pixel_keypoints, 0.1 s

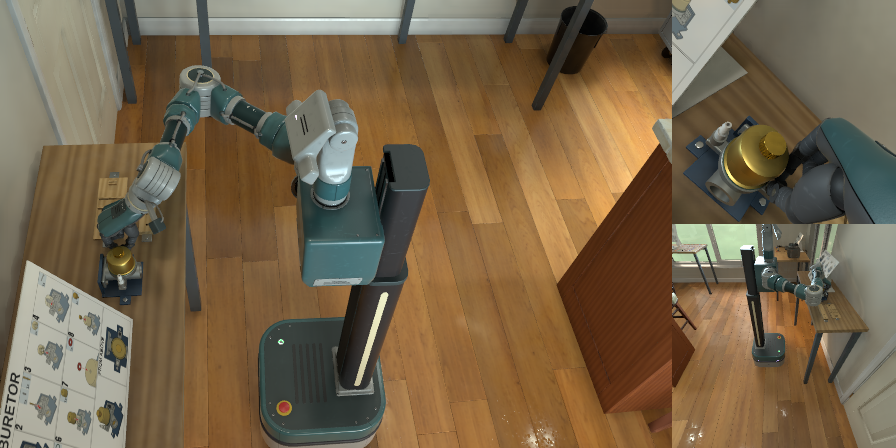R -481 52 1461, -9 59 81, -95 19 -25, 0, tips 19 40 123, 16 57 125, 6 45 63, -10 42 56, -22 42 51. Base. Camera 2193, 9 -58 -81

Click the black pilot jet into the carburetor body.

R278482500293527500281531499t499513495i504481492m500500500r500500500l500500500 B500500499
